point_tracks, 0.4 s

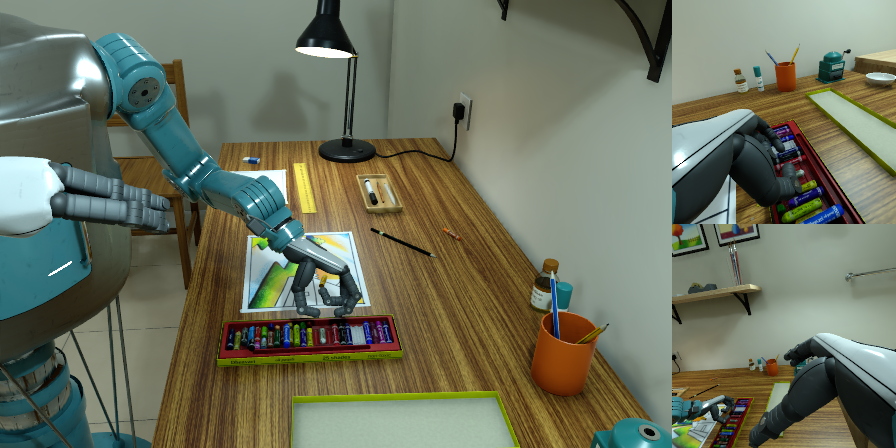R -198 -7 453, 23 18 96, 97 -6 -22, 96, tips 15 -12 123, 21 106 124, 4 106 125. L -14 152 898, 4 99 -11, -100 3 -8, 10, tips 17 -29 107, 17 -65 108, 6 -43 74. Camera 591, 1 -88 -47
0: (-41.6, 175.9, 0.339)
1: (26.5, 219.5, 0.466)
2: (153.3, 210.0, 0.441)
3: (0.015, -0.012, 0.123)
4: (0.021, 0.106, 0.124)
5: (0.004, 0.106, 0.125)
10: (323.3, 243.4, 0.912)
11: (316.9, 319.1, 0.897)
12: (335.5, 318.2, 0.900)
13: (0.017, -0.029, 0.107)
14: (0.017, -0.065, 0.108)
15: (0.006, -0.043, 0.074)

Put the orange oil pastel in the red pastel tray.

0: (-41.2, 175.9, 0.339)
1: (26.8, 219.5, 0.467)
2: (153.4, 210.0, 0.441)
10: (346.9, 216.2, 0.968)
11: (344.3, 287.3, 0.953)
12: (362.3, 285.6, 0.958)
13: (0.017, -0.028, 0.107)
